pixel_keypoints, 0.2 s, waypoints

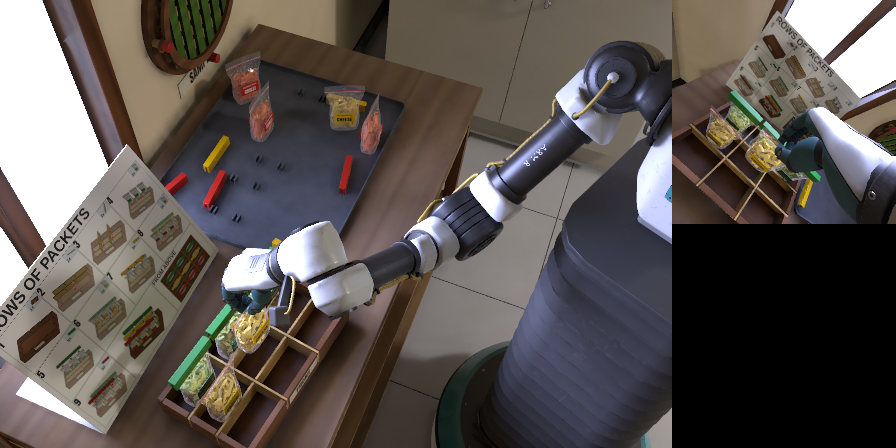R -138 135 1162, -3 58 81, -96 -25 14, 0, tips 18 45 123, 21 58 123, 5 54 120, -10 40 66, -22 39 60. Base. Camera 2044, 0 -58 -82

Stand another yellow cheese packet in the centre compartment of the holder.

R410574515421634514411629514t500518491i500491496m499494497r500500500l501500499 B500500500
